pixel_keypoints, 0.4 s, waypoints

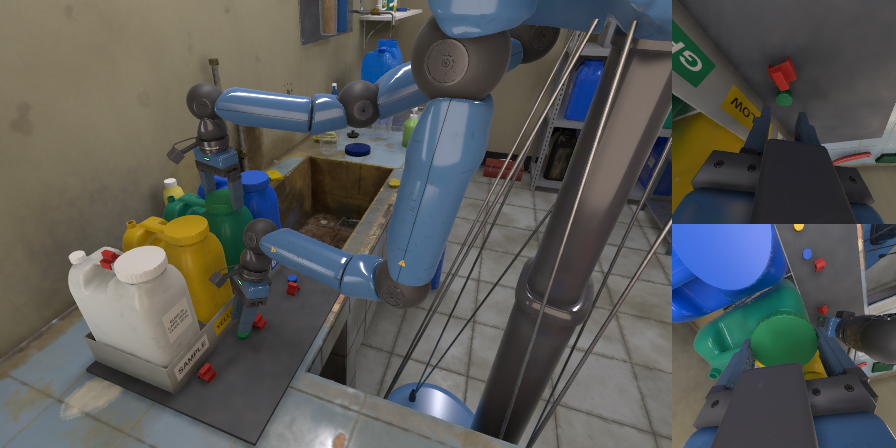R -266 -62 883, 0 84 54, 81 31 -49, 85. L -221 225 872, -28 90 34, 55 44 -71, 37. Base. Camera 1039, -1 -85 -53

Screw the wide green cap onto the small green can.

R378389503386448515390475488 L415577501409653501400631501 B500500500
